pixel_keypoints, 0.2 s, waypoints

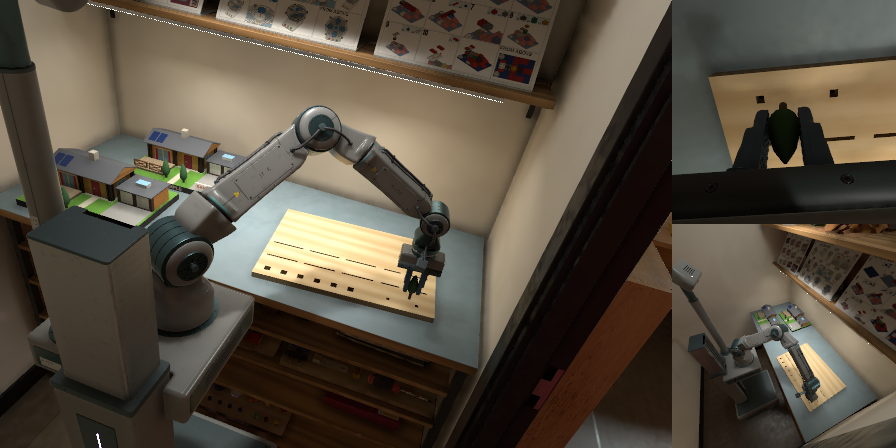R 203 170 1216, -15 82 55, -97 -24 9, 24. Base. Camera 854, 15 -82 -55

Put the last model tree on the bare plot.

R568528500561583500554580498
